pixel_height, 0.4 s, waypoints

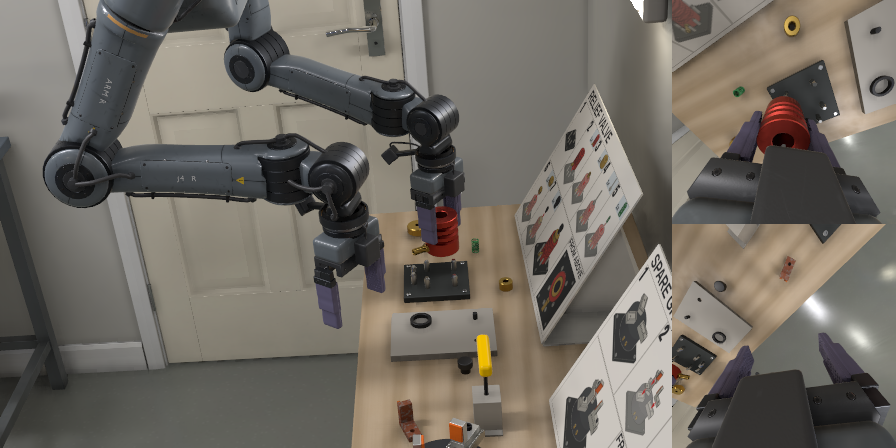R -70 860 1298, 0 100 0, -62 0 -78, 94. L 80 948 1636, 0 100 1, -65 1 -76, 60. Base. Camera 1043, -6 49 87, 99 11 0

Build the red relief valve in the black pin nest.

R354299183 L436235095499547500490 B500500500
